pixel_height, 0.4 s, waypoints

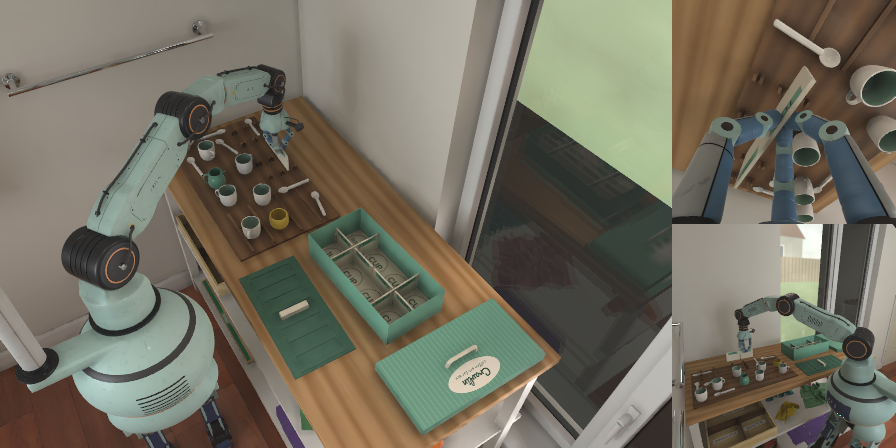R -186 1145 1386, 3 100 2, -87 4 -50, 1, tips 0 -12 146, 6 4 146, -6 4 146. Base. Camera 1274, 0 73 68, 100 0 0

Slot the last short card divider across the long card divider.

R296165152500549500499t500509495i488493492m511493493
